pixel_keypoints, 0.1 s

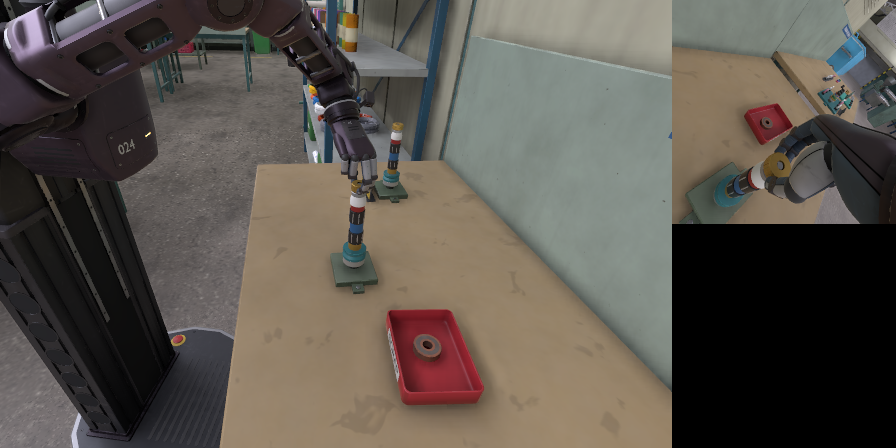R 44 -74 648, -2 84 54, 44 50 -75, 23, tips 13 21 104, 19 57 105, 5 56 105, -9 36 47, -18 35 43. Camera 506, 3 -84 -55

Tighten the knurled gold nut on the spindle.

R527344501513434497533446505t499497500i500503500m500503500r500499501l500500500
